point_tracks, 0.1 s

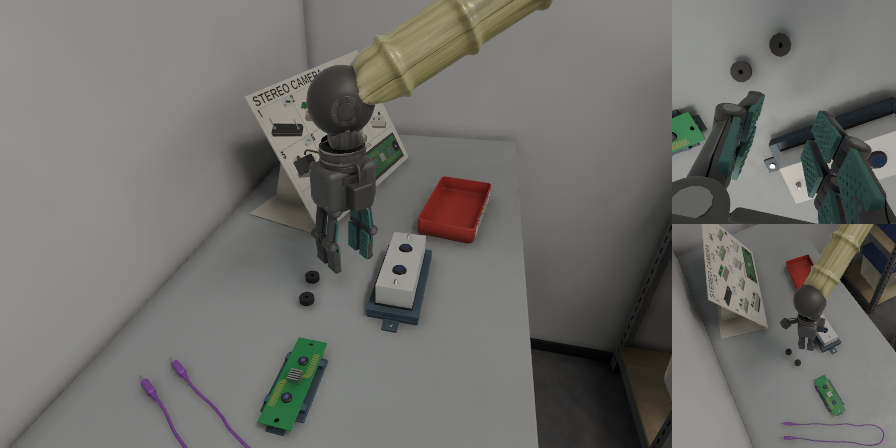R 14 39 685, 3 84 54, 82 -33 46, 46. Camera 498, -5 -84 -54
0: (342.0, 178.5, 0.621)
1: (326.0, 255.7, 0.670)
2: (361.0, 240.5, 0.701)

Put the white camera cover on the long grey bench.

0: (371.3, 166.1, 0.621)
1: (341.2, 241.0, 0.679)
2: (400.3, 232.4, 0.692)
